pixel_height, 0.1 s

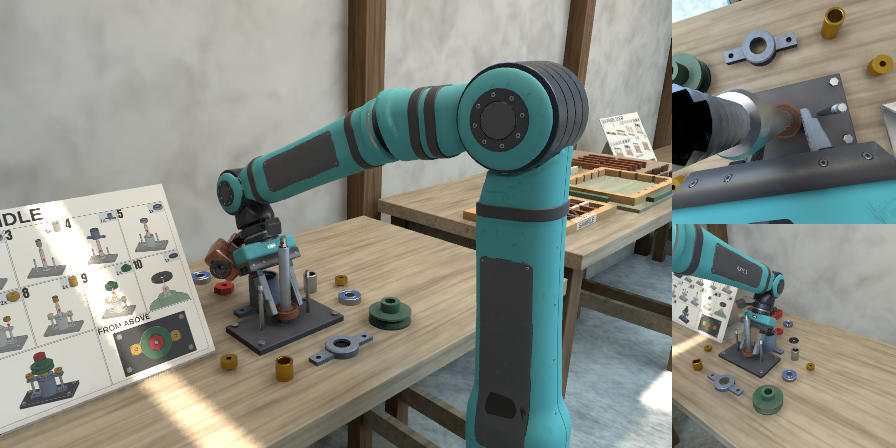R -95 446 908, 34 86 -38, -75 0 -66, 46. Base. Camera 489, 0 31 95, 100 0 0

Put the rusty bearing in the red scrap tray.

R282278093500500500490 B500500500
